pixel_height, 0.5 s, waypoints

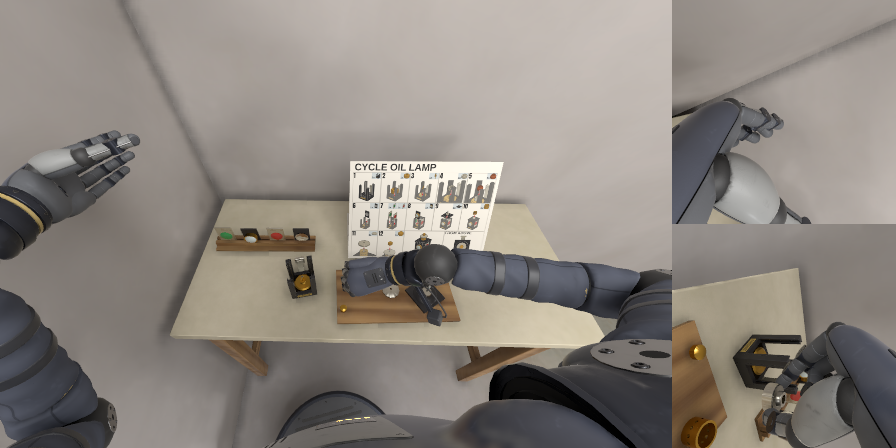R 42 571 292, -23 80 55, -92 0 -39, 11, tips 15 27 124, 15 64 126, 6 44 67, -10 41 60, -22 40 54. L -306 211 324, 63 -2 78, 72 -37 -59, 96, tips 15 12 123, 21 -106 124, 4 -106 125, -13 -107 122, -28 -104 102. Camera 708, 0 78 63, 100 0 0

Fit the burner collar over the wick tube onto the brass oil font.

R307264135500445501489t501510498i502490497m500501496r499502496l500501497 L120140496500500500500
